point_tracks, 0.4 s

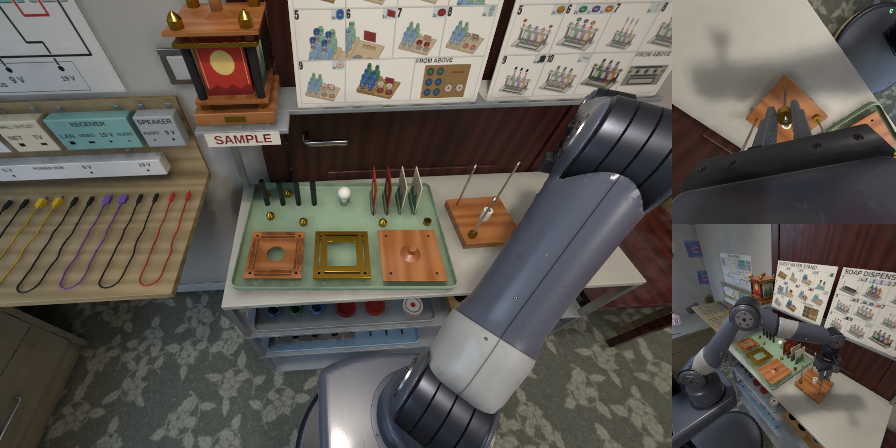R 508 -65 706, 6 64 76, -42 71 -56, 21. Base. Camera 692, 0 -62 -78
0: (571.5, 155.8, 0.614)
1: (543.6, 190.7, 0.718)
2: (543.3, 201.8, 0.694)
base: (0.000, 0.000, 0.000)

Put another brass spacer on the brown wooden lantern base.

0: (545.3, 160.5, 0.644)
1: (538.5, 195.6, 0.732)
2: (538.1, 206.1, 0.710)
